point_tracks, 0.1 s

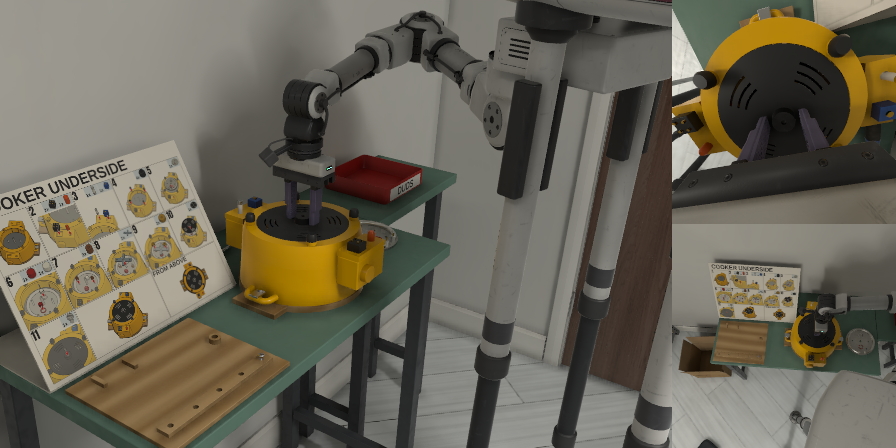R -63 -18 1376, -4 91 40, -83 -25 49, 42. Base. Camera 1447, 4 -91 -41
0: (303.1, 153.7, 1.327)
1: (315.3, 217.8, 1.361)
2: (288.7, 209.8, 1.391)
base: (0.000, 0.000, 0.000)

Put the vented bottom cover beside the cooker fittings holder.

0: (303.2, 153.6, 1.328)
1: (307.3, 215.2, 1.370)
2: (296.6, 212.0, 1.382)
